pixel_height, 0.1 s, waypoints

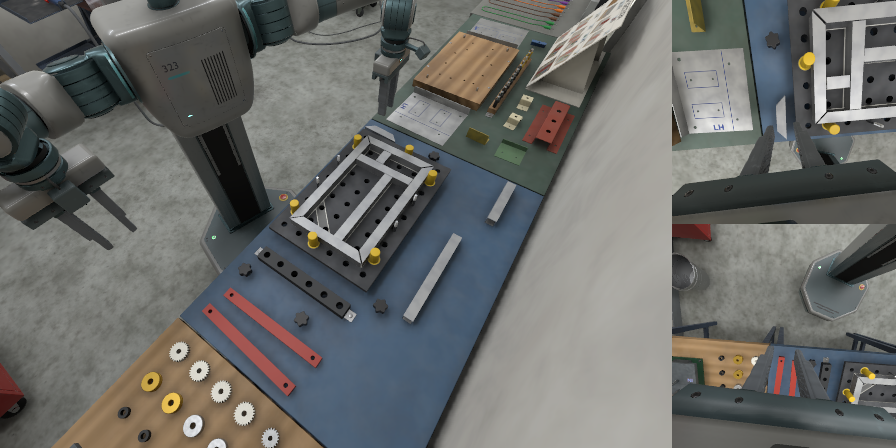R -417 498 298, 0 100 0, 63 0 77, 38. L 137 624 808, 0 100 -1, -54 -1 -84, 36. Base. Camera 755, -2 85 53, 100 2 0

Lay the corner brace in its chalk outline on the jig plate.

R116232257 L384110108501511500500 B501499500
